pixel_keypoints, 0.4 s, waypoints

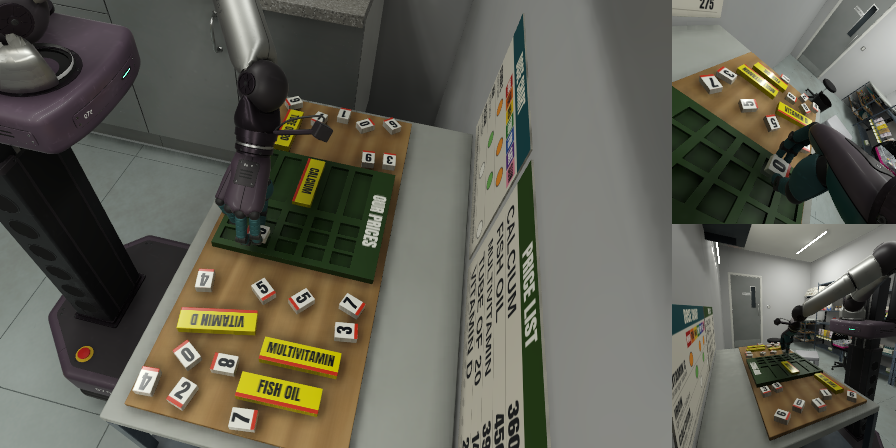R -135 8 768, -7 61 79, -23 76 -60, 21, tips 15 29 124, 24 66 125, 6 65 125, -11 43 56, -22 42 51. Base. Camera 682, 7 -61 -79

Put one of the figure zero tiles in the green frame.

R416442512424503505419520517t502517495i499492497m499491496r500500500l501500501 B500500500
